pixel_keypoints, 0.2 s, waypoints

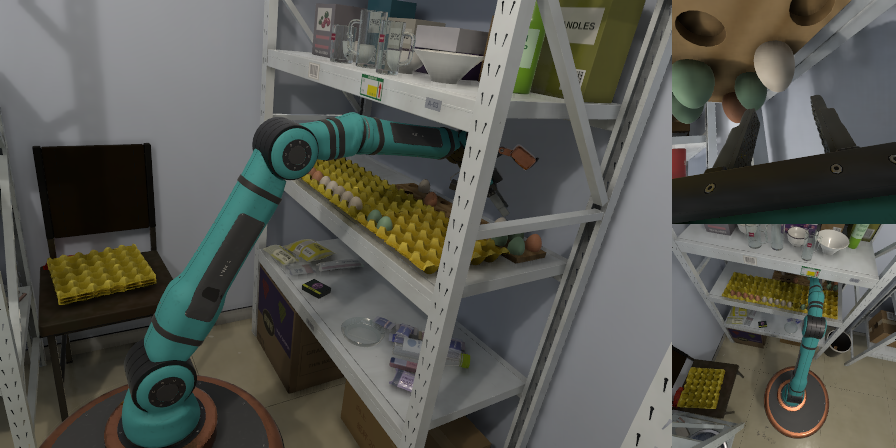R 487 -46 1316, 60 79 12, 28 -35 89, 53. Base. Camera 1410, 10 -91 -39

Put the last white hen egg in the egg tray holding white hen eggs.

R641444511663499514663488508 B500500500
